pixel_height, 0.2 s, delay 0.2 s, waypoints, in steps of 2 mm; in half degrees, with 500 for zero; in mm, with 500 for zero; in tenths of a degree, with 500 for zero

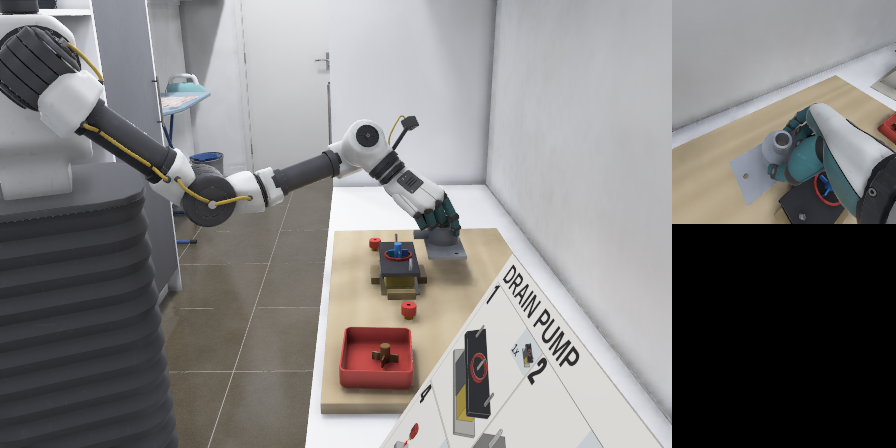R 195 391 1081, 42 86 28, 56 0 -83, 35, tips 15 13 125, 14 81 125, 6 45 62, -10 41 57, -22 42 51. Base. Camera 1390, -1 33 94, 100 3 0

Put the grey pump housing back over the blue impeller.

R406215515500498500485t501518498i502482498m500500500r500502499l501499500 B500500500
